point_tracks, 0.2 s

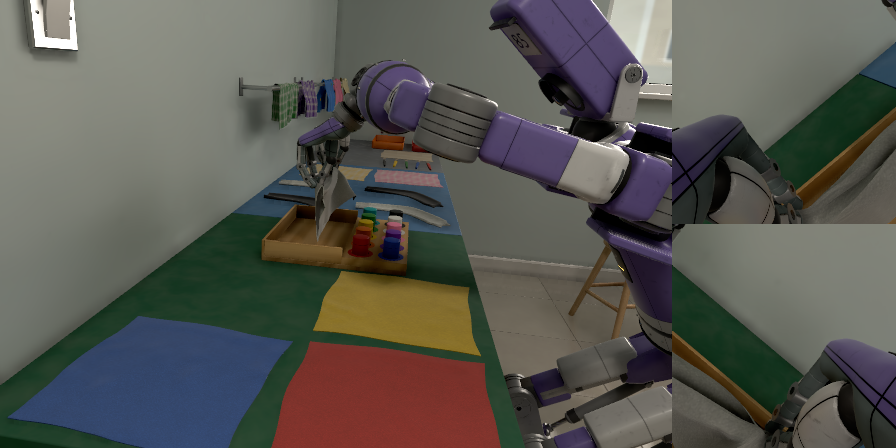R -13 -141 1204, -7 95 29, -100 -7 0, 0, tips 17 38 124, 22 51 126, 5 47 125, -13 47 122. L -40 -90 1031, -7 95 30, 96 15 -24, 0, tips 16 -40 125, 22 -51 126, 6 -49 124, -13 -47 122. Base. Camera 385, 6 -95 -29
0: (332.9, 114.6, 1.169)
1: (333.6, 165.2, 1.204)
2: (325.4, 164.6, 1.204)
3: (0.017, 0.038, 0.124)
4: (0.022, 0.051, 0.126)
5: (0.005, 0.047, 0.125)
6: (-0.013, 0.047, 0.122)
10: (319.3, 121.1, 0.995)
11: (320.2, 180.3, 1.028)
12: (311.1, 179.0, 1.033)
13: (0.016, -0.040, 0.125)
14: (0.022, -0.051, 0.126)
15: (0.006, -0.049, 0.124)
16: (-0.013, -0.047, 0.122)
base: (0.000, 0.000, 0.000)

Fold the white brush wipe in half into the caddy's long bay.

0: (340.0, 114.7, 1.166)
1: (340.9, 165.4, 1.201)
2: (332.6, 164.8, 1.201)
3: (0.022, 0.078, 0.100)
4: (0.017, 0.023, 0.111)
5: (0.005, 0.036, 0.118)
10: (327.6, 121.3, 0.991)
11: (328.8, 180.6, 1.025)
12: (319.5, 179.5, 1.029)
13: (0.022, -0.082, 0.099)
14: (0.018, -0.023, 0.111)
15: (0.005, -0.037, 0.118)
